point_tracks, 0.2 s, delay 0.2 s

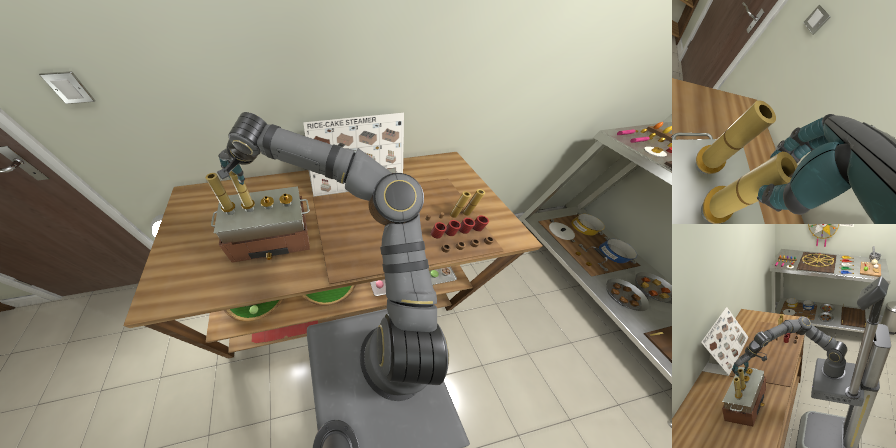R -278 -131 627, -11 55 83, -75 -60 30, 23, tips 13 20 105, 20 56 106, 6 56 105. Base. Camera 710, 0 -62 -79
0: (222.4, 139.6, 0.528)
1: (240.5, 180.5, 0.621)
2: (231.0, 172.2, 0.634)
3: (0.013, 0.020, 0.105)
4: (0.020, 0.056, 0.106)
5: (0.006, 0.056, 0.105)
base: (0.000, 0.000, 0.000)

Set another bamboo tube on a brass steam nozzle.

0: (222.4, 139.7, 0.529)
1: (241.8, 181.6, 0.620)
2: (229.8, 171.2, 0.636)
3: (0.012, 0.013, 0.105)
4: (0.020, 0.063, 0.106)
5: (0.006, 0.063, 0.105)
